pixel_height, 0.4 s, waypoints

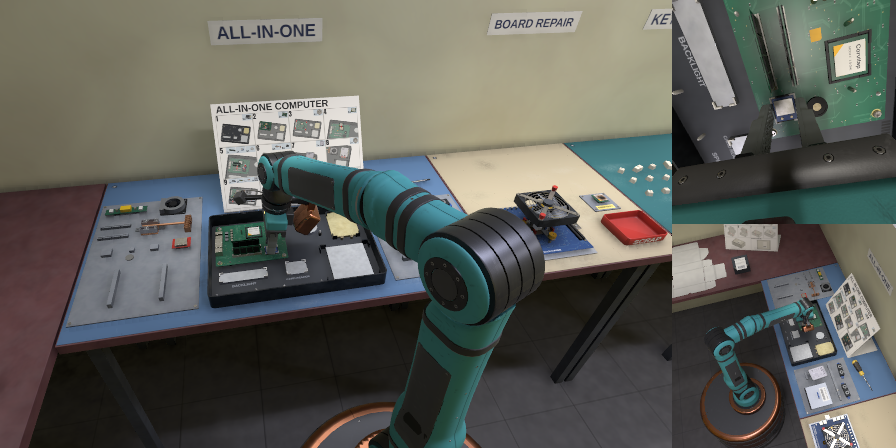R -143 756 792, -16 99 -4, -21 0 98, 28. Camera 786, 2 65 76, 100 -3 0

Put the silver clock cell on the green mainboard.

R267236057501497500501
